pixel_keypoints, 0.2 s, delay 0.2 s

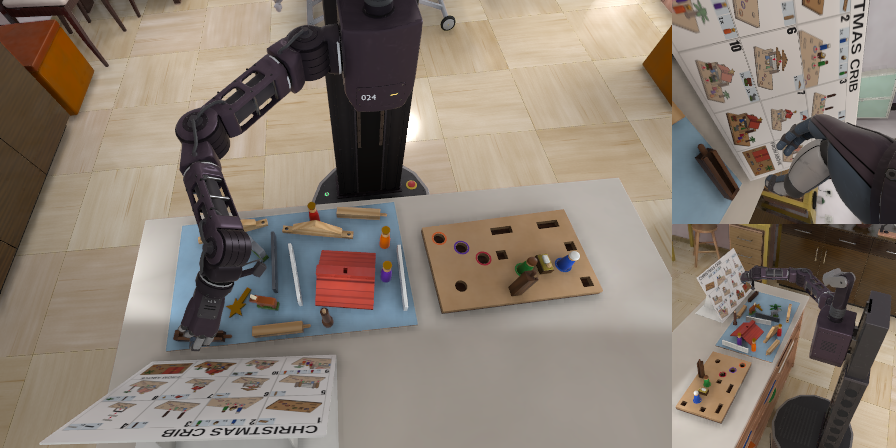R -268 203 721, -54 42 73, 3 88 -48, 33, tips 12 16 104, 20 62 106, 5 62 105, -8 34 55, -17 33 50. Base. Camera 1597, -7 -48 -87

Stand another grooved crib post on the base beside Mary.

R382642602369642592365674599t500500500i500500500m500501500l500500500
